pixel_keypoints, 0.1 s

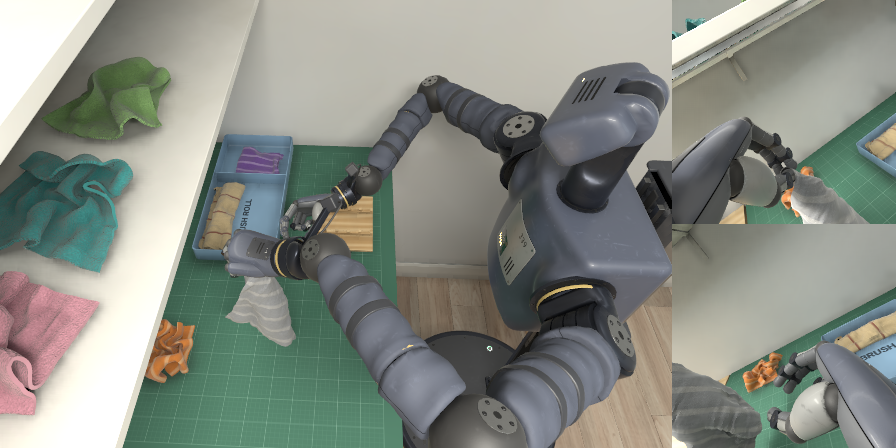R -94 32 1101, -36 89 -28, -92 -30 24, 23, tips 15 28 124, 23 66 125, 6 66 125, -10 40 66, -21 39 60. L -158 64 850, -27 36 89, 91 40 12, 0, tips 16 -44 122, 24 -55 124, 6 -54 124, -10 -43 56, -22 -42 51. Base. Camera 1840, 0 -63 -78

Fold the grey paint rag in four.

R478452500468525499449514501t500500500i500500500m500500500l500500500 L419519500t500495498i499503499m500502499r500501500l500500500 B500500500
